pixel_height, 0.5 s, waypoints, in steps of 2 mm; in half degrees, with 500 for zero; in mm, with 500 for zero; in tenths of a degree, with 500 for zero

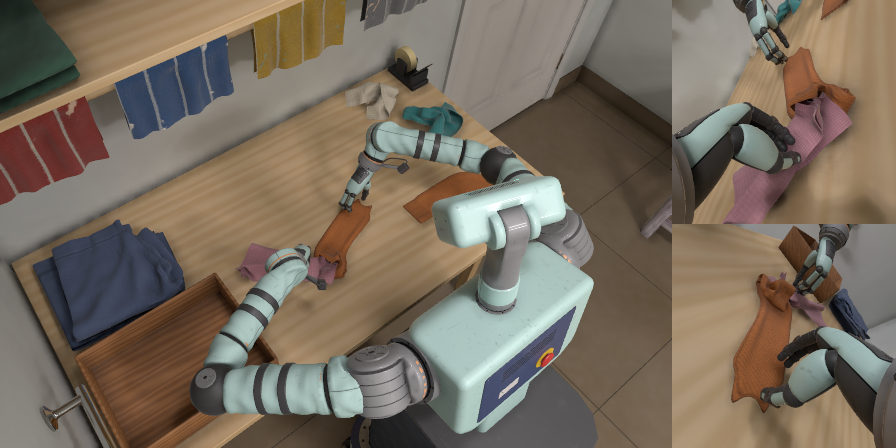R 73 1215 893, 0 100 0, -74 0 -67, 40, tips 13 13 104, 18 66 106, 4 66 106. L -62 1216 686, 1 100 2, -14 2 -99, 10, tips 13 -28 104, 18 -50 105, 3 -50 105. Base. Camera 2052, 1 83 56, 100 -2 0

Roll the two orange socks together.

R356209410500497500499t500499500m500500500 L302271410500500500501t500500500i500500500m500500500 B500500500
